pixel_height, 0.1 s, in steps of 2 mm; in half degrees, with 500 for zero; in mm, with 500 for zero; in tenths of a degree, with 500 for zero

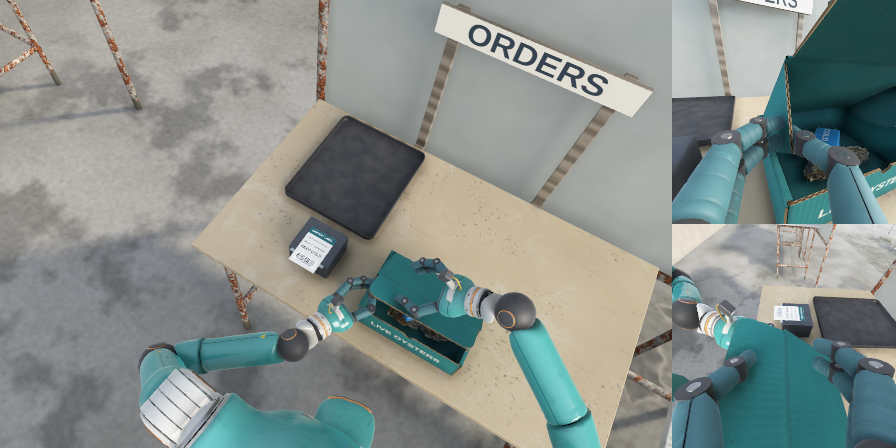R 213 975 420, -67 58 47, 50 -10 86, 62, tips 0 -39 146, 12 39 146, -12 39 146. L 143 1095 459, 77 11 63, 63 0 -77, 0, tips 0 9 145, 12 -8 146, -12 -7 147. Base. Camera 2031, 5 86 50, 100 -5 0

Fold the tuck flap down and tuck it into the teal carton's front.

R407290515501499499502t500499500i500500500m500500500 L371287470500500500500t500483490i500510496m500513494
